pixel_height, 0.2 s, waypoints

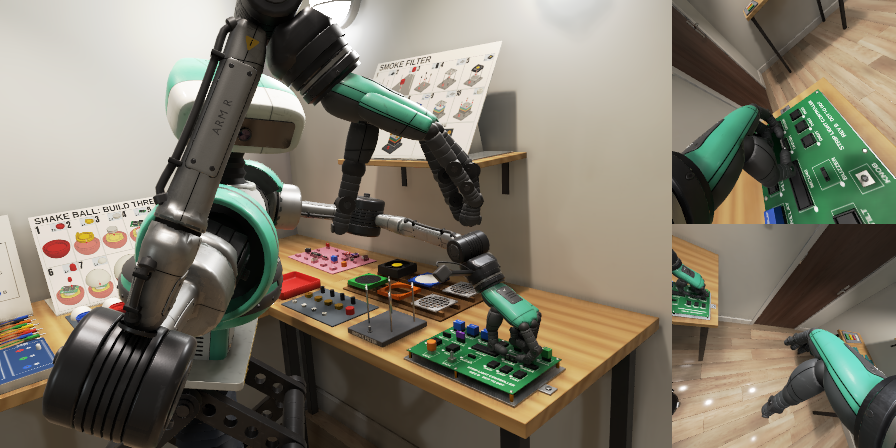R 54 101 471, 0 100 -1, 100 0 6, 96, tips 15 -12 123, 21 106 124, 4 106 125, -13 107 122, -28 104 102. L 281 465 840, -2 100 -3, -63 1 78, 11, tips 16 -29 105, 18 -64 107, 7 -45 64, -10 -42 57, -21 -41 52. Base. Camera 486, -2 21 98, 100 9 0

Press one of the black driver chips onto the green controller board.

R401215384 L512360020500500500501t500500500i500498500m500501505r500502503l500500503 B500500500
